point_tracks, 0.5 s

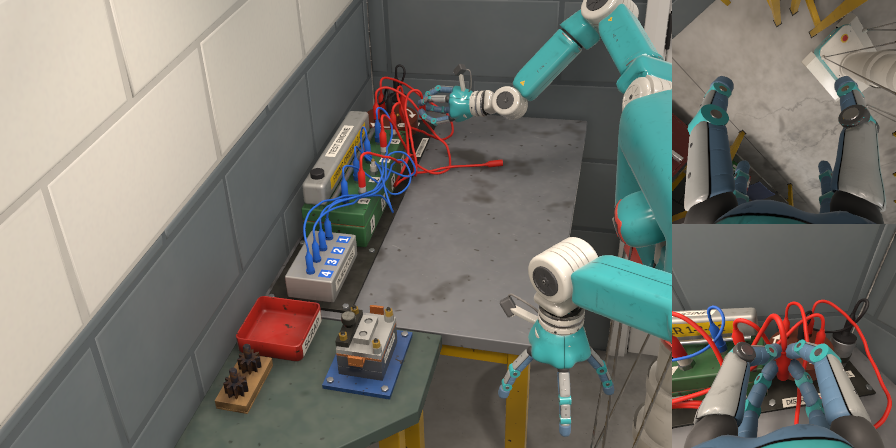R 214 -288 2080, -87 -5 49, 47 22 86, 13, tips 0 -12 122, 11 0 122, 0 15 122, -17 0 122. L 313 235 1224, 9 83 56, 4 -56 83, 126, tips 0 73 123, 73 0 123, 0 -73 123, -73 0 123. Base. Camera 1881, -9 -83 -55
0: (470.3, 102.9, 2.021)
1: (420.7, 101.3, 2.066)
2: (425.9, 106.0, 2.094)
3: (0.000, -0.012, 0.122)
4: (0.011, 0.000, 0.122)
5: (0.000, 0.015, 0.122)
6: (-0.017, 0.000, 0.122)
10: (559.4, 324.3, 1.157)
11: (546.8, 353.3, 1.284)
12: (564.0, 427.4, 1.163)
13: (0.000, 0.073, 0.123)
14: (0.073, 0.000, 0.123)
15: (0.000, -0.073, 0.123)
16: (-0.073, 0.000, 0.123)
base: (0.000, 0.000, 0.000)

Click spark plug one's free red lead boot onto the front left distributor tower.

0: (446.0, 98.0, 2.058)
1: (398.8, 97.4, 2.108)
2: (402.1, 100.2, 2.125)
3: (0.000, 0.002, 0.114)
4: (-0.008, 0.000, 0.109)
5: (0.000, -0.006, 0.110)
6: (0.004, 0.000, 0.111)
10: (559.2, 324.4, 1.157)
11: (546.6, 353.4, 1.284)
12: (563.8, 427.5, 1.163)
